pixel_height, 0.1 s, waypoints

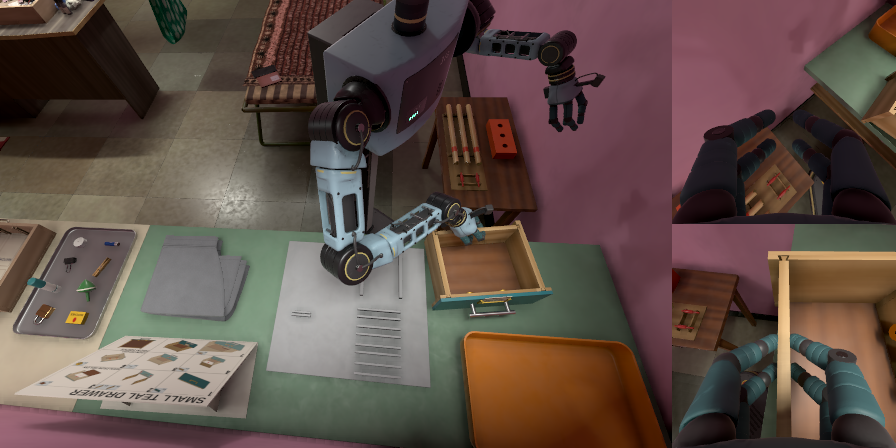R 376 850 416, 64 77 4, 6 0 -100, 5, tips 18 -11 130, 19 11 131, -19 11 130, -19 -11 131. L 654 687 685, 44 76 -47, -72 0 -69, 17, tips 19 17 131, 19 -17 131, -19 -17 131, -19 17 131. Base. Camera 947, -5 88 47, 100 6 0

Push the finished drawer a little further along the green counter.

R476234098500500500495t500525485i500462473m500465475r500538472 L569123260500501500499t500501499i500500500m500500500r500501500 B500501500
